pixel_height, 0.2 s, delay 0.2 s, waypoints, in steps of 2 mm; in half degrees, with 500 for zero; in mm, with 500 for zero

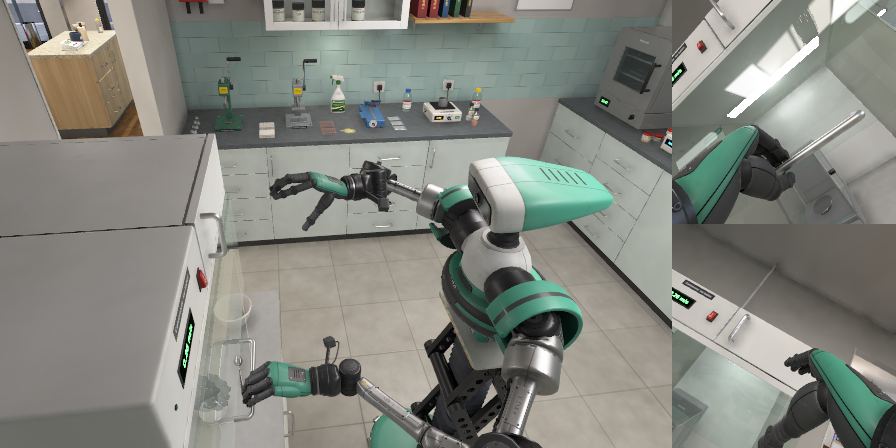R -91 544 792, -77 53 -35, -52 -84 -14, 96, tips 15 -12 123, 21 106 124, 4 106 125, -12 107 121, -28 104 102. L -176 851 535, -80 58 -11, 58 81 8, 4, tips 15 -36 124, 21 -56 126, 4 -53 126, -13 -56 122, -28 -58 110. Camera 2081, 1 59 81, 100 -2 0

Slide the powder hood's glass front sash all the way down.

R291210768500499500500t500500500i500500500m500500500r500500500 L251402590500500500496t500495500i500504500m500502500r500500499l500501500
